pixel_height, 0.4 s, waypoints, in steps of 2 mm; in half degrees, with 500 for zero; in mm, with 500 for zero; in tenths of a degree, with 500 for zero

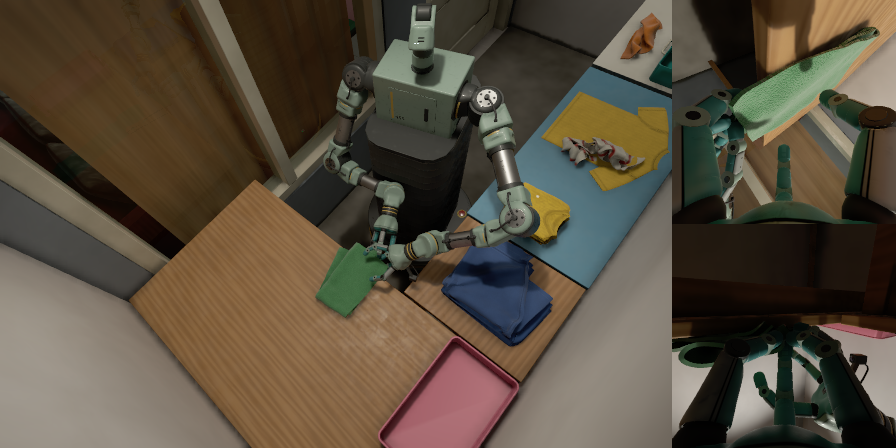R -67 1418 590, -29 29 -91, 78 -48 -40, 2, tips 0 -10 147, 8 7 149, -5 5 148. L -85 1381 532, -82 57 -6, -12 -27 -95, 93, tips 0 53 147, 48 -28 146, -48 -28 146. Base. Camera 2204, -14 88 45, 99 16 0

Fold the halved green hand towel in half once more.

R379254393500500500538t500530480i465478467m534479467 L375265409500500500490t500499500i493505500m508505500 B500500500
